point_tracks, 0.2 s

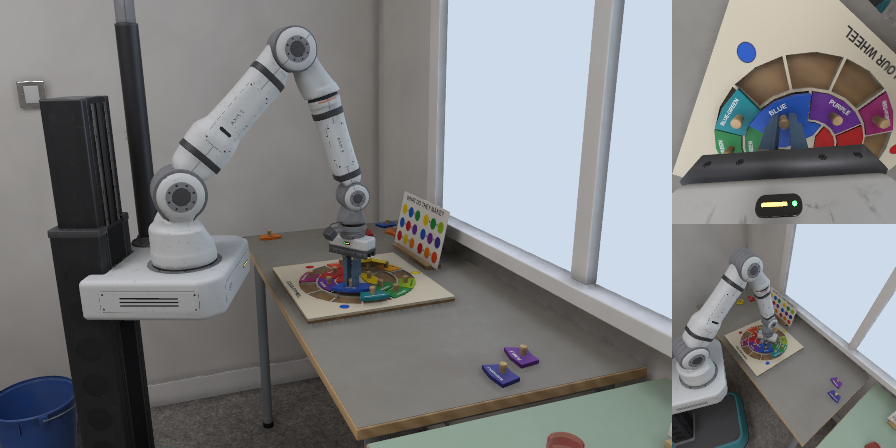R 40 145 1494, 0 96 27, -82 -15 55, 13. Base. Camera 575, -2 -96 -26
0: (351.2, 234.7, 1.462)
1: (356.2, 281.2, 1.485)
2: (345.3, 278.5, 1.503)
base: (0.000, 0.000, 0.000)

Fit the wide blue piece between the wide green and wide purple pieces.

0: (353.3, 237.7, 1.459)
1: (354.3, 283.2, 1.489)
2: (347.6, 281.2, 1.500)
